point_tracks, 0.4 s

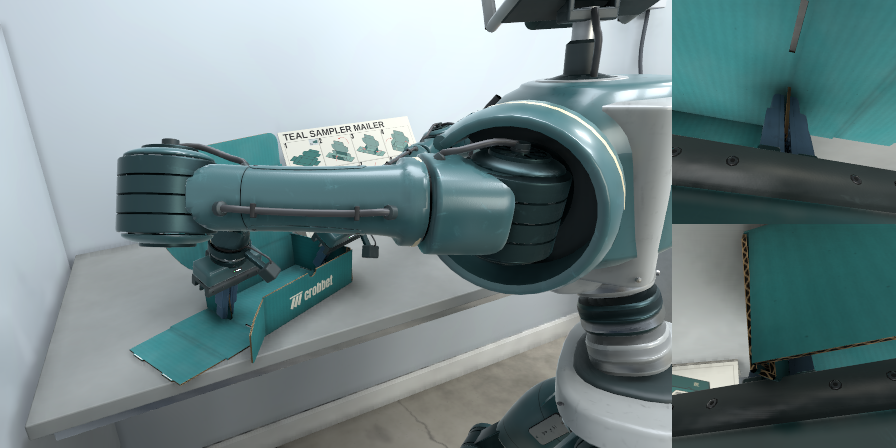R -30 77 966, -41 66 63, -64 29 -71, 9. L -201 154 819, -18 84 52, -66 29 -69, 2. Base. Camera 421, -7 -94 -33
0: (344.7, 222.1, 0.890)
1: (325.5, 256.8, 0.977)
2: (316.4, 261.5, 0.956)
10: (227.9, 255.4, 0.757)
11: (219.1, 310.9, 0.811)
12: (229.3, 305.6, 0.827)
base: (0.000, 0.000, 0.000)

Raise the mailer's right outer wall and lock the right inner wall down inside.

0: (344.6, 233.3, 0.901)
1: (325.7, 267.3, 0.986)
2: (317.4, 271.9, 0.967)
10: (228.4, 265.2, 0.761)
11: (221.5, 320.0, 0.816)
12: (230.5, 315.1, 0.829)
